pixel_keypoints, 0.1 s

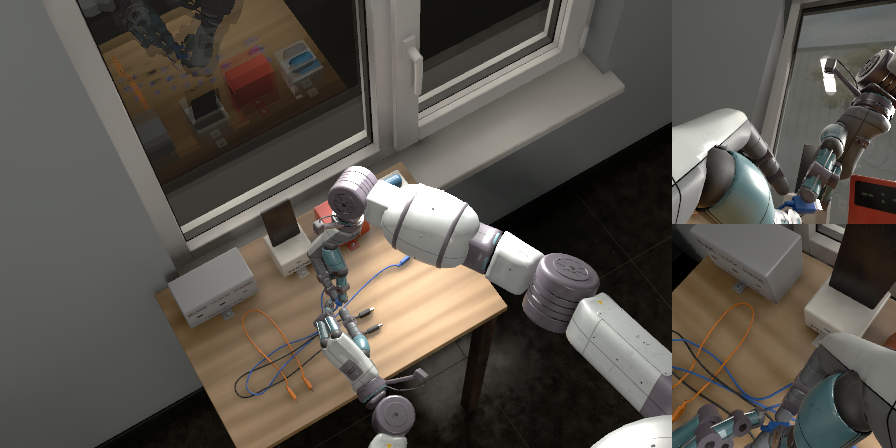R 5 147 2038, 24 94 24, -58 -6 81, 0, tips 22 45 153, 24 70 155, 9 54 83. L 2 185 2027, -18 -67 72, 75 38 54, 8, tips 22 -38 153, 24 -78 155, 8 -55 93. Base. Camera 1946, -7 -46 -88

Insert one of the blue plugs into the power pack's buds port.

R487523500t501505499i501495499m500500499 L511694500504632499496626501t499496500i500504500m500500499
